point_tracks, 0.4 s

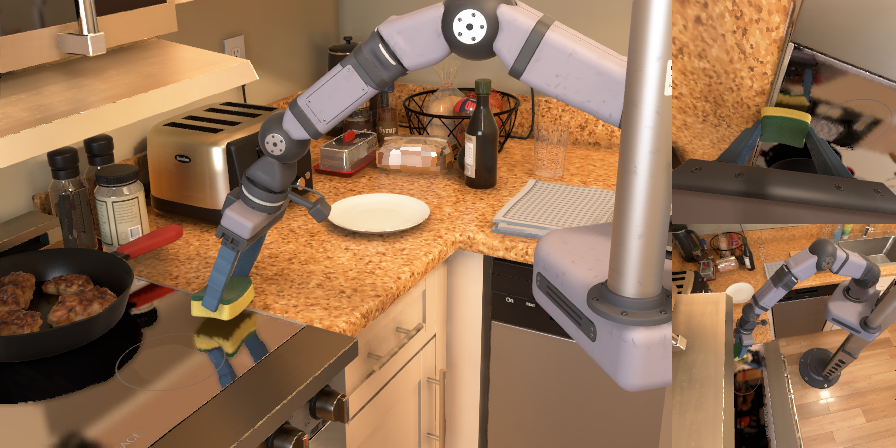R -166 97 1287, -36 79 50, -38 37 -85, 79. Camera 622, -4 -92 -38
0: (249.4, 225.0, 1.226)
1: (240.5, 273.7, 1.329)
2: (208.7, 302.1, 1.245)

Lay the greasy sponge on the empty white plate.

0: (261.0, 217.4, 1.246)
1: (252.8, 265.7, 1.349)
2: (220.7, 292.6, 1.267)
